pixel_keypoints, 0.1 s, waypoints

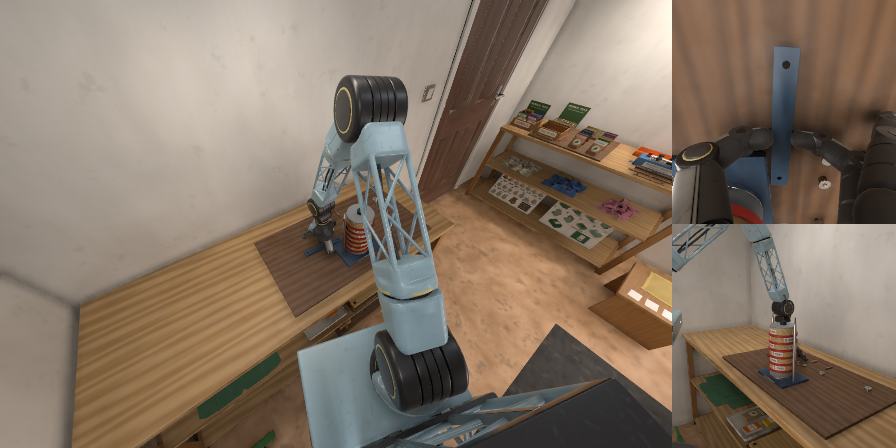R -59 104 1072, -1 65 76, -50 -66 56, 20, tips 0 -25 157, 30 120 161, 0 18 159, -30 116 164. Head -17 48. Camera 884, 0 -67 -74

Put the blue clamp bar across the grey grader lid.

R485493454488522462485516454t500506498i500491506m500495500r500499500 E498501
